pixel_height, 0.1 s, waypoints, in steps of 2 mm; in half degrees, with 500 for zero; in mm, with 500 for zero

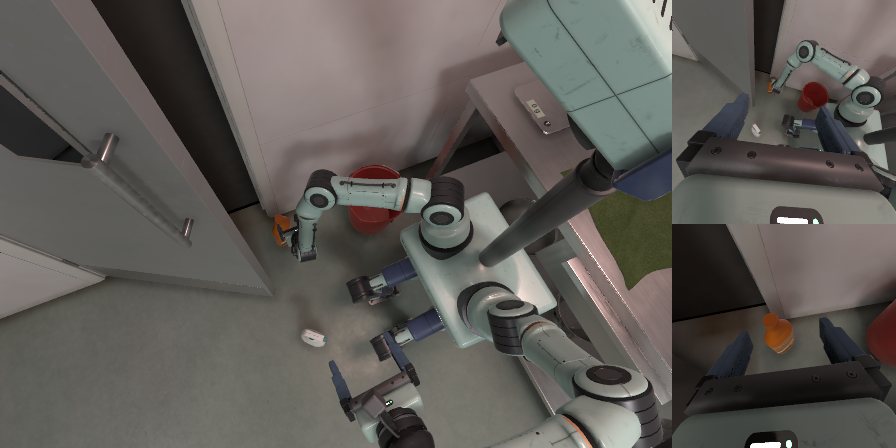R -125 1316 503, -30 65 70, 92 0 39, 94. L 70 651 7, -30 61 73, 89 -9 44, 94. Camera 1664, 3 93 36, 100 -4 0

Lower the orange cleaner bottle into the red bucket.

R290222168500500501500 L362355507
